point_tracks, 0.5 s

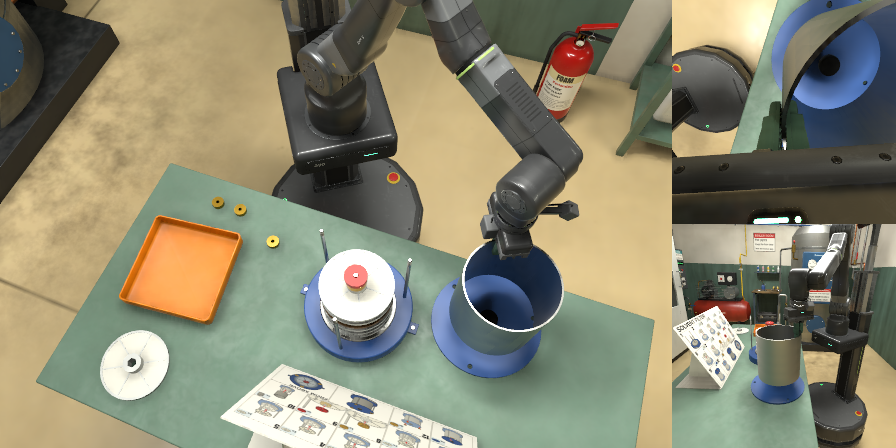R 304 42 1028, 6 43 90, 9 90 -44, 4. Base. Camera 1170, -6 -45 -89
0: (511.5, 217.3, 0.920)
1: (495.2, 239.8, 1.033)
2: (497.9, 251.3, 1.023)
base: (0.000, 0.000, 0.000)

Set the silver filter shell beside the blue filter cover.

0: (503.2, 230.7, 0.972)
1: (488.9, 252.7, 1.083)
2: (491.1, 262.0, 1.074)
